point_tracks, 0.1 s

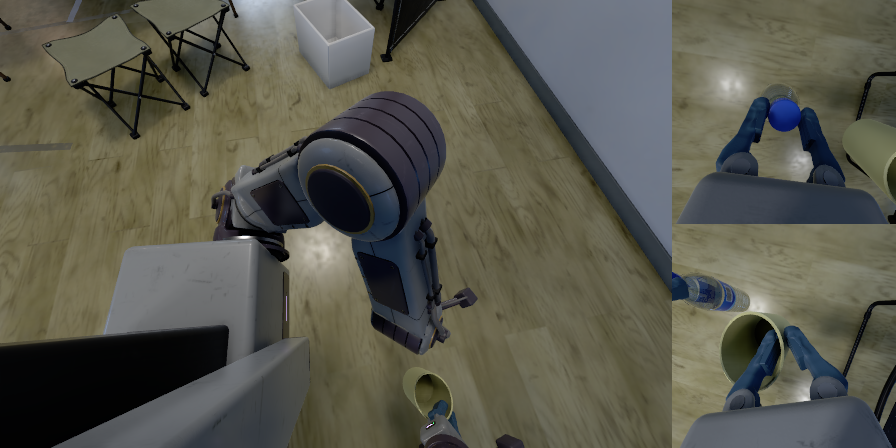R 196 341 420, 36 6 93, 62 73 -29, 2. L 189 193 504, 39 31 87, 7 93 -36, 30. Base. Camera 1060, 0 -36 -93
0: (450.9, 476.3, 0.308)
1: (439.5, 407.2, 0.423)
2: (448.5, 418.8, 0.416)
10: (417.6, 313.9, 0.400)
11: (424.8, 324.6, 0.495)
12: (420.1, 300.0, 0.513)
base: (0.000, 0.000, 0.000)

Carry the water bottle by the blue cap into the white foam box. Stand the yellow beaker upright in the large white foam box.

0: (449.2, 476.8, 0.308)
1: (438.3, 407.8, 0.423)
2: (446.8, 418.8, 0.417)
10: (416.4, 314.3, 0.400)
11: (422.3, 317.4, 0.500)
12: (420.4, 307.5, 0.507)
base: (0.012, 0.015, 0.015)
